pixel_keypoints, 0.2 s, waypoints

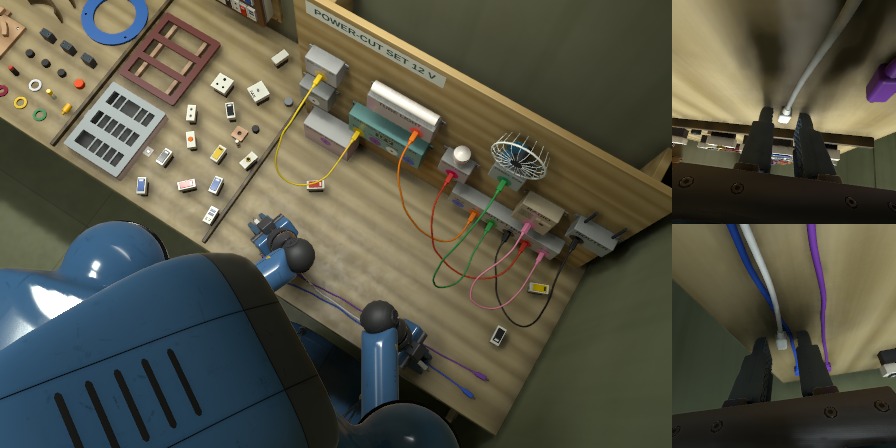R 195 316 1474, 47 55 69, 58 -78 22, 28. L -188 -1 1572, -47 -31 83, -74 65 -18, 24. Base. Camera 1530, -1 -27 -96

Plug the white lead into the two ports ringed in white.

R562671501577716501589690501 L442522501416507501429490501 B500500500
